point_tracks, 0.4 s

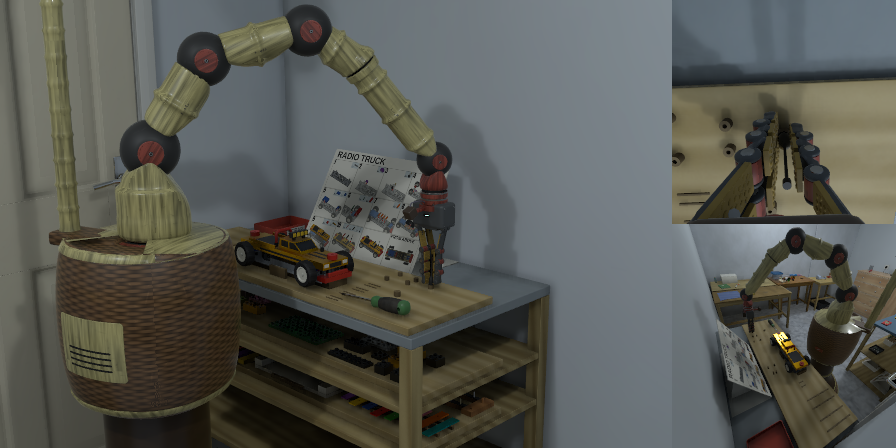R 230 121 2150, 2 97 24, 69 16 -70, 10. Camera 697, -1 -97 -25
0: (432.8, 224.9, 2.122)
1: (427.5, 272.9, 2.161)
2: (437.3, 275.5, 2.140)

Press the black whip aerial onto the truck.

0: (432.4, 219.4, 2.119)
1: (428.9, 268.0, 2.154)
2: (435.4, 269.7, 2.140)
